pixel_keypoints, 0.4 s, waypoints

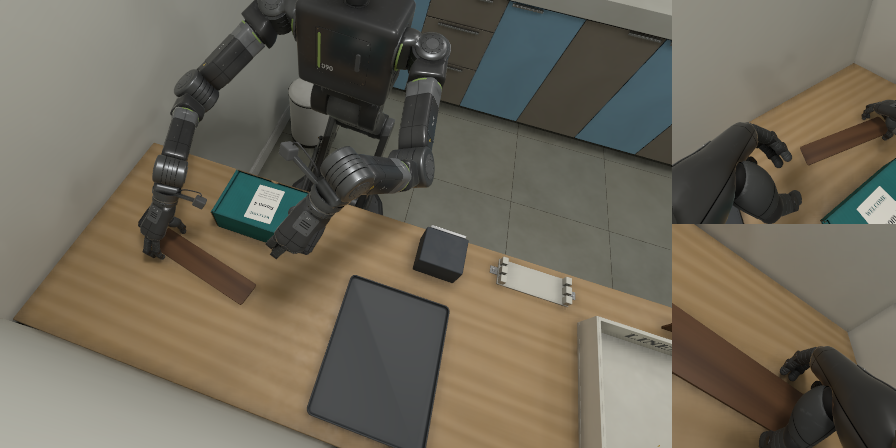R -458 51 972, -7 49 87, -52 73 -45, 73, tips 15 3 125, 24 91 126, 6 91 125, -10 40 65, -21 39 59. L -110 18 732, -32 12 94, 52 -81 28, 36, tips 15 -21 125, 23 -73 125, 6 -72 125, -10 -40 66, -21 -39 60. Base. Camera 1772, 7 -48 -87

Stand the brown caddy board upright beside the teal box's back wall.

R320496506347510503325545507t500501500i500499500m500498500r499500500l500500500 L459501500453497499440525501t500500500m500501500r500500500l500500500
